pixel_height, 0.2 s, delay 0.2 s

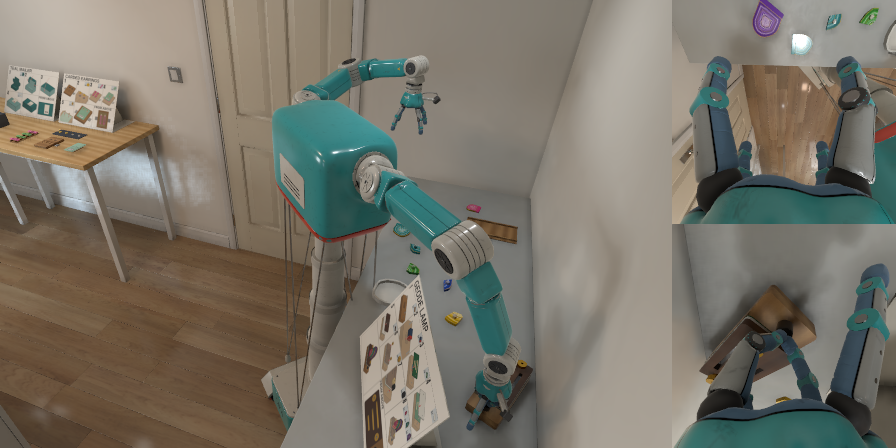R 410 997 649, 10 99 10, -72 0 69, 0, tips 0 -5 123, 89 0 114, 0 4 123, -85 0 118. L 290 619 1557, 0 100 0, 45 0 -89, 126, tips 0 73 123, 73 0 123, 0 -73 123, -73 0 123. Base. Camera 1058, 1 57 82, 100 -2 0

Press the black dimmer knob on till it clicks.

R486402054t500503498i496500502m500496498r496500497 L408124438 B500500500
